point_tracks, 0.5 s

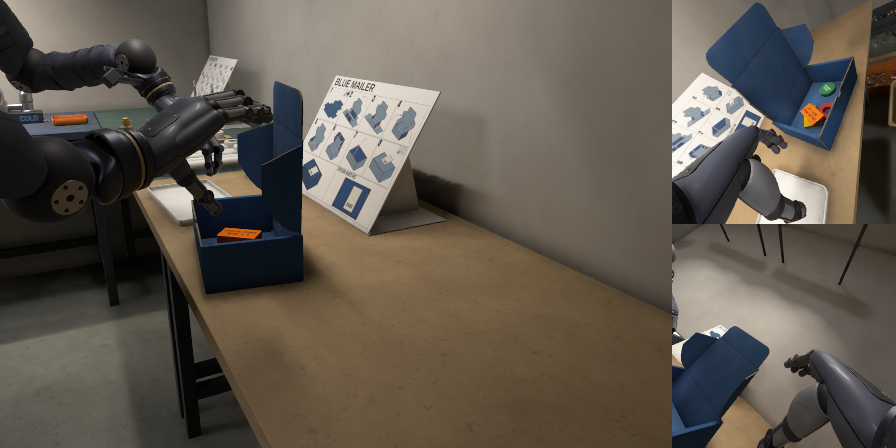R -124 -75 621, 49 31 81, 32 -93 17, 96, tips 15 -13 123, 21 106 124, 4 107 126, -13 107 122, -28 105 102. L -283 -112 1017, -1 94 35, -96 -11 26, 78, tips 15 0 124, 24 -93 125, 7 -93 126, -10 -41 66, -21 -39 60. Base. Camera 1170, 1 -94 -34
0: (151.6, 109.6, 0.523)
1: (212.4, 204.7, 0.611)
2: (247.2, 115.2, 0.631)
3: (0.015, -0.013, 0.123)
4: (0.021, 0.106, 0.124)
5: (0.004, 0.107, 0.126)
6: (-0.013, 0.107, 0.122)
7: (-0.028, 0.105, 0.102)
10: (183.4, 102.3, 0.975)
11: (166.7, 163.3, 1.030)
12: (211.6, 167.4, 1.004)
13: (0.015, 0.000, 0.124)
14: (0.024, -0.093, 0.125)
15: (0.007, -0.093, 0.126)
16: (-0.010, -0.041, 0.066)
17: (-0.021, -0.039, 0.060)
base: (0.000, 0.000, 0.000)

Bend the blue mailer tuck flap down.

0: (149.9, 98.4, 0.560)
1: (234.7, 172.3, 0.646)
2: (257.2, 78.8, 0.633)
3: (0.015, -0.013, 0.124)
5: (0.004, 0.107, 0.125)
10: (183.4, 101.6, 0.980)
11: (167.0, 162.5, 1.035)
12: (211.5, 166.4, 1.009)
14: (0.024, -0.092, 0.125)
base: (0.000, 0.000, -0.001)
